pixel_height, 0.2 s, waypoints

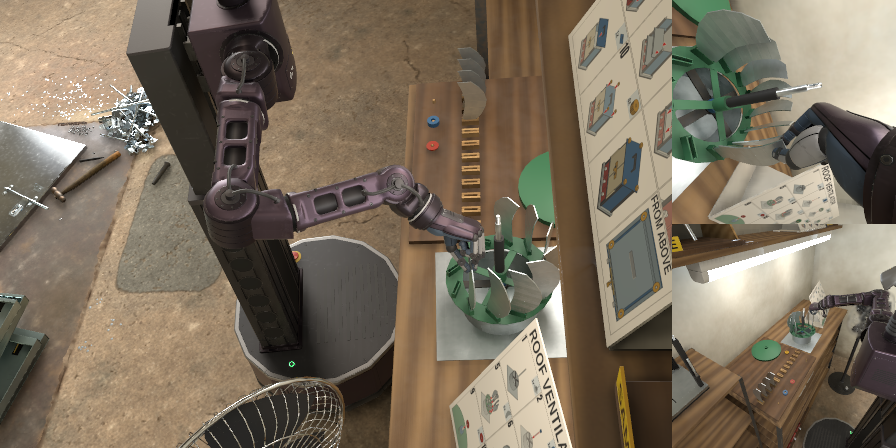R 31 1143 790, 10 85 -51, 99 -9 6, 0, tips 13 33 104, 14 43 105, 6 38 54, -8 35 49, -18 34 44. Base. Camera 1356, -14 77 62, 98 18 0

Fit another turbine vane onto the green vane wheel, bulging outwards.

R470267208t501507498i501493497m500500500r500499500l500500500 B500500500
